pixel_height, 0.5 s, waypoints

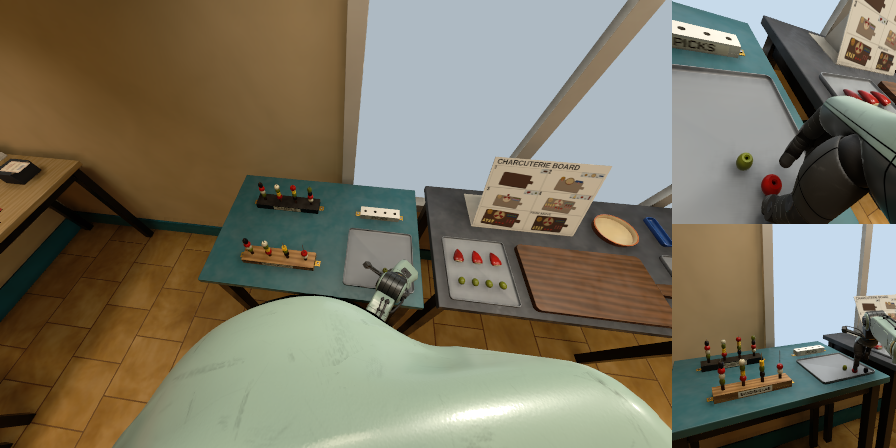R 218 880 347, -9 99 11, 78 0 62, 22, tips 20 28 149, 20 85 150, 8 52 89, -14 48 79. Base. Camera 927, 0 83 56, 100 0 0

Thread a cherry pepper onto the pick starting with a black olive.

R391279026500501500500t500500500i500500500m500501500r500500500 B500500500
